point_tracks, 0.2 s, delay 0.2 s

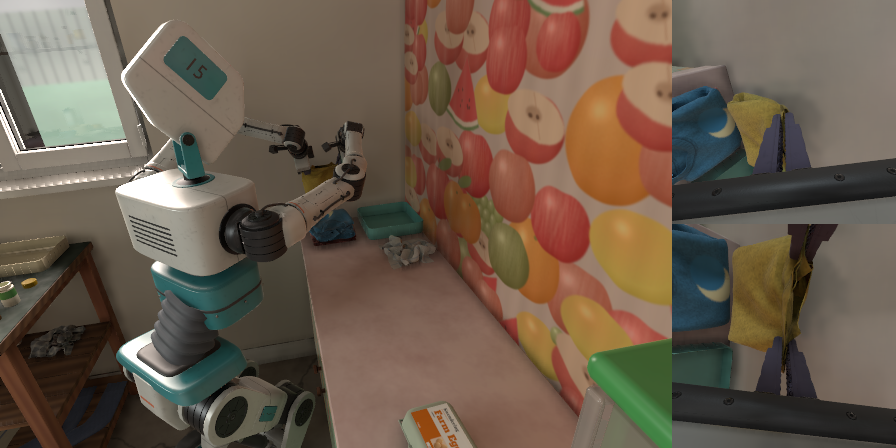R 12 -221 1521, -17 31 93, -20 -94 28, 7. L -112 -206 1500, 8 27 96, -20 -94 28, 5. Base. Camera 701, -8 -90 -43
0: (343.8, 151.2, 1.409)
1: (338.7, 169.3, 1.517)
2: (337.3, 163.0, 1.525)
10: (300.6, 155.7, 1.384)
11: (305.3, 166.4, 1.503)
12: (306.4, 172.2, 1.496)
base: (0.000, 0.000, 0.000)

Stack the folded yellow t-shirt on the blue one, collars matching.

0: (342.5, 152.5, 1.418)
1: (337.5, 171.1, 1.525)
2: (336.1, 164.9, 1.534)
10: (299.1, 155.9, 1.391)
11: (304.1, 167.6, 1.509)
12: (305.1, 172.2, 1.503)
